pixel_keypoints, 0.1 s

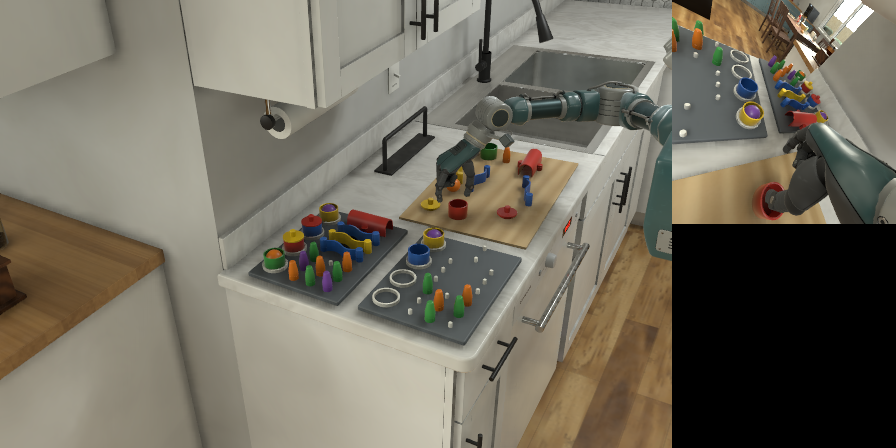R 295 -74 1762, 4 85 52, -95 19 -24, 39, tips 15 10 124, 15 84 126, 6 44 74, -10 41 66, -21 39 60. Base. Camera 955, -5 -85 -52

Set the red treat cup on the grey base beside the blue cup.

R623385516631446515610452516t500500500i500501500m500500500r500500499l500500500
